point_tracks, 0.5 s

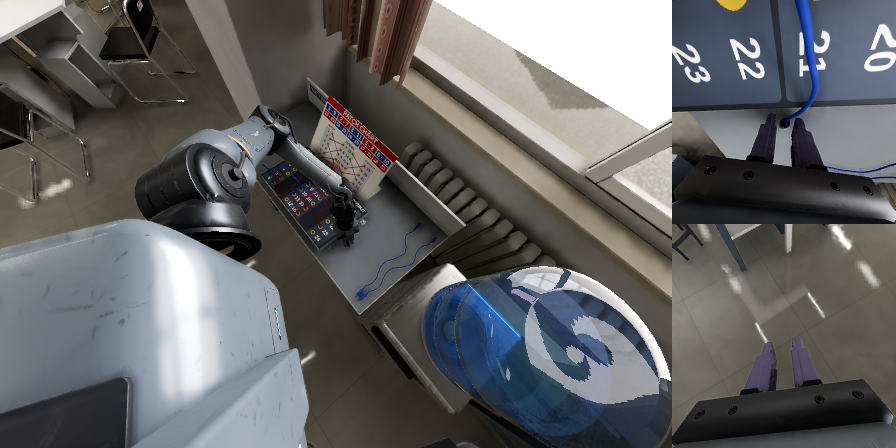R -430 470 809, -51 40 77, -29 -91 28, 24. L 50 75 953, 12 60 79, 92 -36 14, 24. Base. Head 74 69. Camera 1744, 0 -36 -93
0: (219.5, 355.1, 0.717)
1: (216.6, 359.9, 0.802)
2: (214.9, 346.8, 0.815)
10: (344.3, 223.8, 0.859)
11: (351.4, 238.8, 0.956)
12: (342.0, 242.6, 0.950)
base: (0.000, 0.000, 0.000)
head: (1.293, 1.199)

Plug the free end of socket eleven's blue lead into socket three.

0: (219.6, 355.1, 0.717)
1: (216.7, 359.9, 0.802)
2: (215.0, 346.8, 0.815)
10: (344.3, 223.9, 0.859)
11: (349.0, 239.9, 0.955)
12: (344.3, 241.8, 0.952)
